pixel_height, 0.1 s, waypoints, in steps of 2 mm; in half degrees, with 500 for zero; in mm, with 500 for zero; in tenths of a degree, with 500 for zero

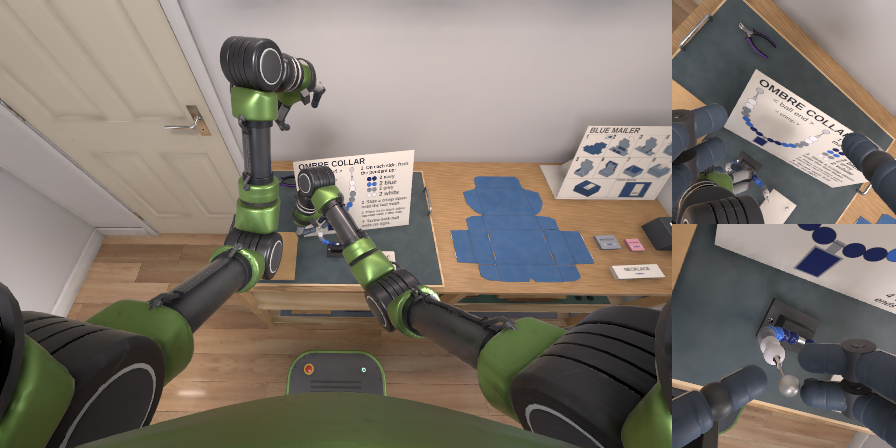R -56 788 439, 23 96 14, 81 -27 53, 17, tips 0 -17 130, 12 16 130, -12 16 130. L -89 441 565, -7 91 41, 82 -18 55, 72, tips 0 45 145, 12 -43 147, -12 -44 146. Base. Camera 1769, 0 87 50, 100 0 0

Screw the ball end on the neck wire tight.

R318227490500500500493t500505499i500495500m500495500 L298112664499500501499t500500500i500500500m500500500 B500500500
